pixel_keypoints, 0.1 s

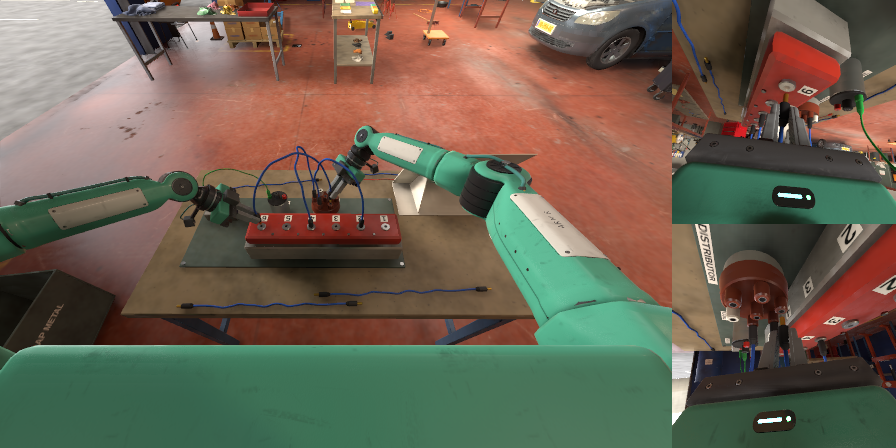R -13 -107 777, -56 72 41, 51 69 -52, 14. L -246 -21 681, 62 33 71, -26 -77 58, 14. Base. Head 0 53. Camera 711, 0 -60 -80

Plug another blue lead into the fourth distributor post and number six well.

R516414512494453506497459516 L380469512419488505419496517 B500500500
